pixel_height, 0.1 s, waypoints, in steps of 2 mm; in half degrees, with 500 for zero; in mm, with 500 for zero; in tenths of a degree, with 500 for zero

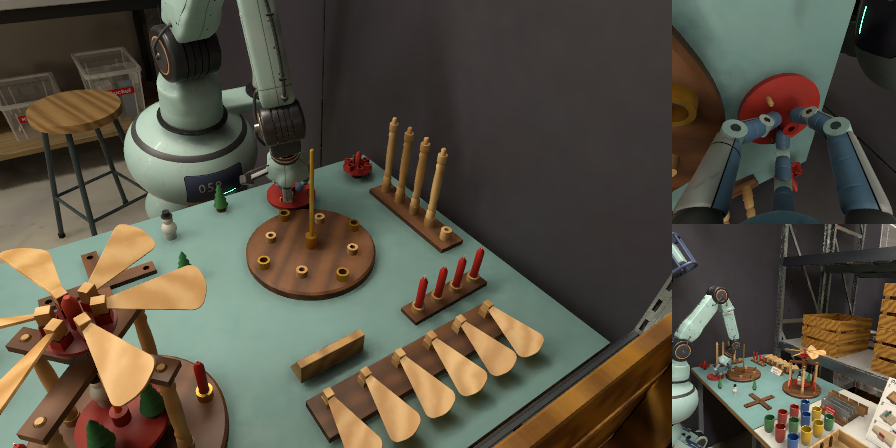R -79 599 881, 1 88 48, 2 -48 88, 16, tips 0 -12 147, 17 7 148, -16 7 148. Base. Camera 1432, 2 62 78, 100 -4 0

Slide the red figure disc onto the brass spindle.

R302152469491530505486t500500499i484503494m514501493 B500500500
